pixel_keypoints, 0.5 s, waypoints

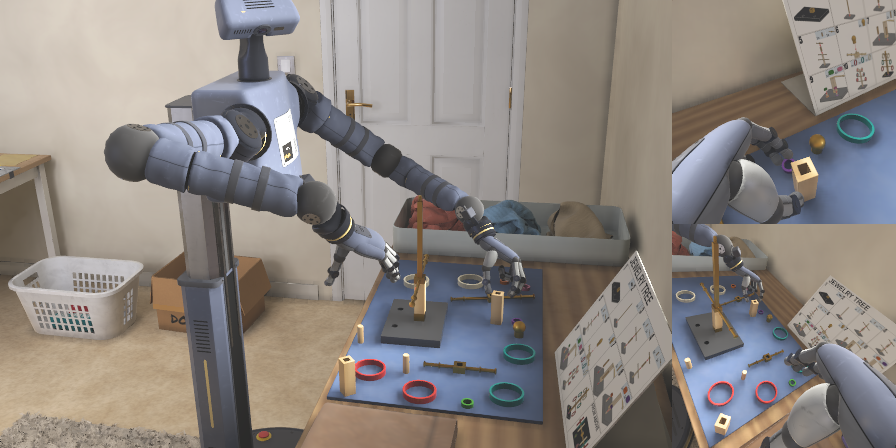R 44 96 1394, -7 80 60, 94 -15 32, 96, tips 15 -12 123, 21 106 124, 4 106 125, -13 107 122, -28 104 102. L 404 163 1819, -15 98 -13, -92 -10 37, 40, tips 15 -20 124, 24 -74 126, 6 -75 126, -10 -40 66, -22 -39 59. Base. Camera 892, -4 -94 -35

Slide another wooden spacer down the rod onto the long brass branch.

R528498500493582500550566500t500500500i500500500r500500500 L665556500646624500673629499t500500500i500500500r500500500l500500500 B500500500
